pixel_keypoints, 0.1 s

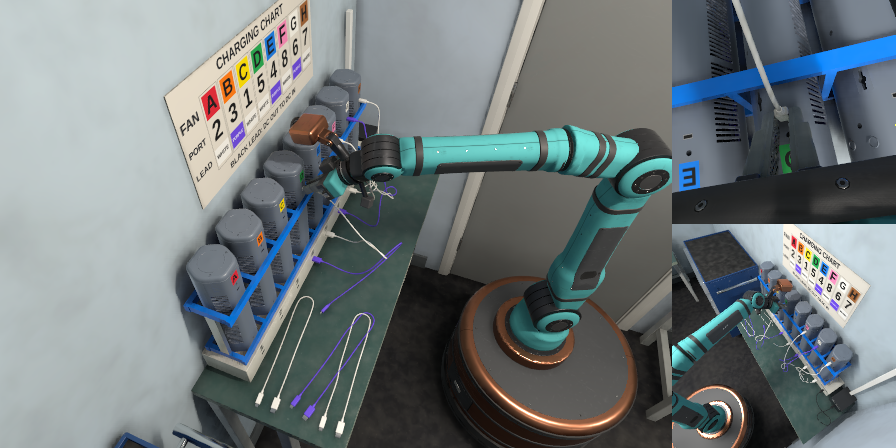R -63 -92 1045, -71 21 67, -37 70 -61, 11. Camera 1833, 0 -66 -75

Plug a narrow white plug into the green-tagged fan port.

R509422499476439497472447503
